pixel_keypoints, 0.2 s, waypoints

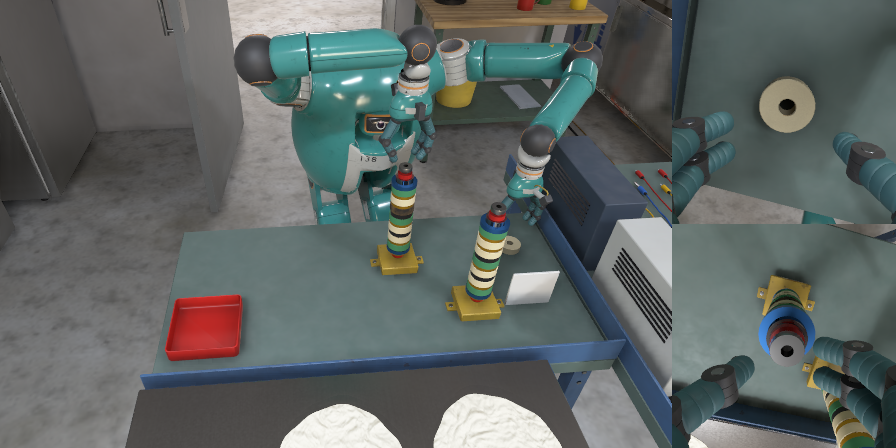R 150 -152 1105, 0 77 64, 93 -24 29, 40, tips 0 -29 145, 12 28 147, -12 28 147. L 453 -6 1301, 1 77 64, -94 23 -26, 68, tips 0 43 145, 12 -42 147, -12 -42 147. Base. Camera 913, -1 -77 -64

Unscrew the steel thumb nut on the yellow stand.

R574322505558403504579394504t500501500i500500500m500500500 L688437500661501499692488501t500500500i500500500m500500500
